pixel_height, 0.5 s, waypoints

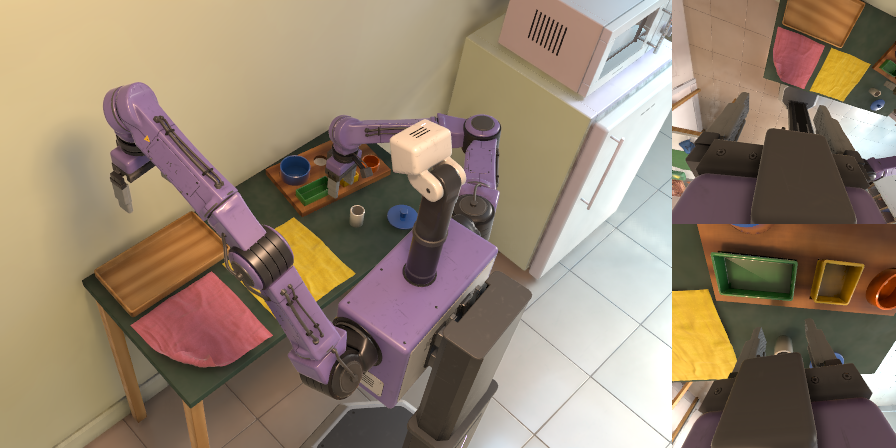R 118 1586 1420, -1 100 1, 63 -1 78, 58. L -287 1129 980, 0 100 0, 63 0 77, 94. Base. Camera 1672, 5 78 63, 100 -7 0

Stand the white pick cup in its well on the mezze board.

R357203082499500499500 L146188543500500500500 B500500500
